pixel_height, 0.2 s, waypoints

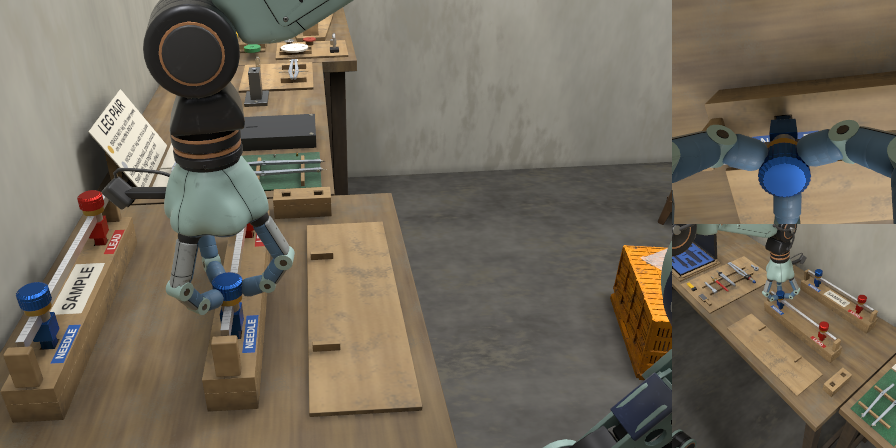R -119 384 525, 0 100 1, 55 -1 83, 24, tips 0 -20 132, 19 7 132, -16 12 132. Camera 477, -2 50 86, 100 3 0

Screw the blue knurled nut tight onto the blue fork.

R227286103500491500516t500491500i507506500m492504500
